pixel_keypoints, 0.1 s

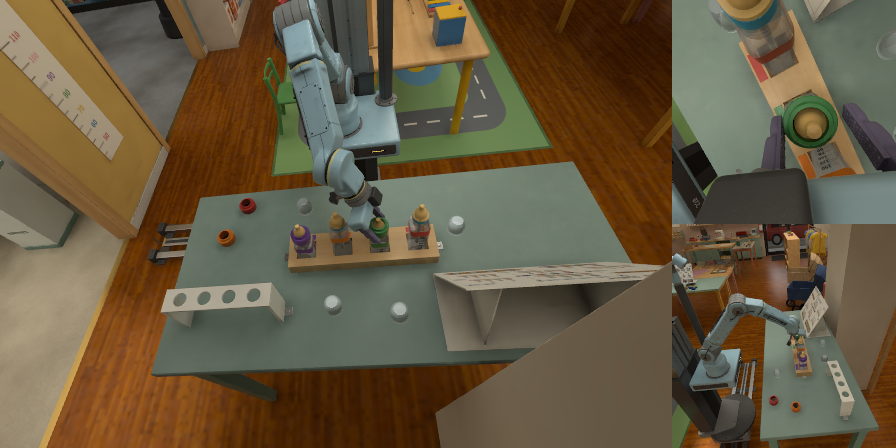R 109 -16 820, 59 55 59, -25 82 -51, 59. Base. Camera 806, -13 -55 -82

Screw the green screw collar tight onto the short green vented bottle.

R522442488546469500540507500 B500500500
